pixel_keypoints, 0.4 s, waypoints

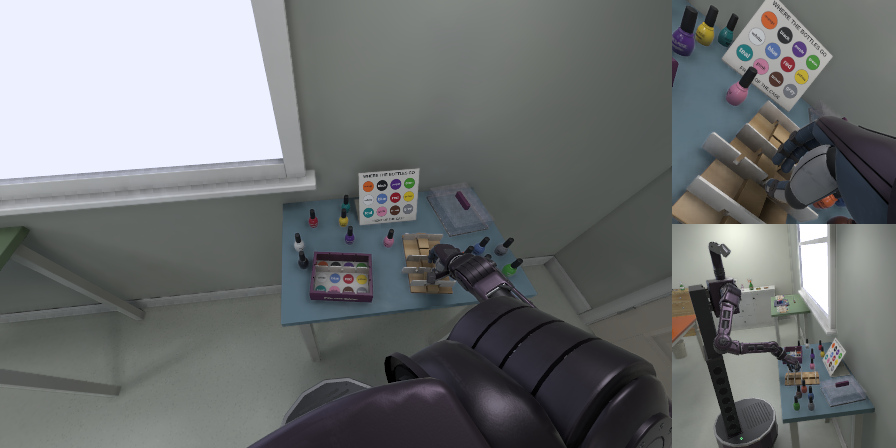R 278 117 730, 0 54 84, 4 -84 54, 15, tips 12 25 104, 20 53 105, 5 53 105, -8 34 55, -18 33 50. Base. Camera 718, 0 -60 -80

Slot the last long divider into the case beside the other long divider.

R608538536595575528592554534t500501500i500500500m500499500r500500499l500500500 B500500500
